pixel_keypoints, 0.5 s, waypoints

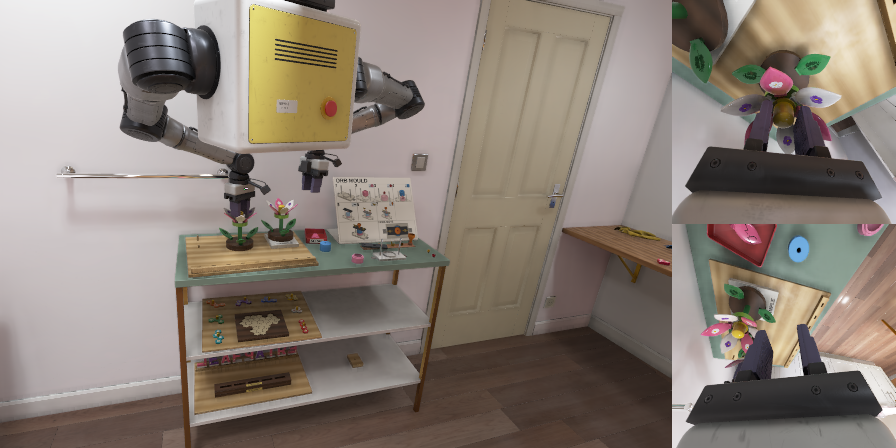R -87 -126 1353, -14 96 24, 74 26 -62, 33. L -330 -42 1332, -8 94 32, -53 23 -82, 29. Base. Camera 1280, 8 -94 -32

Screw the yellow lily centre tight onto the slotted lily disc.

R479393499469443500480447500 L404429500405483500402477500 B500500500
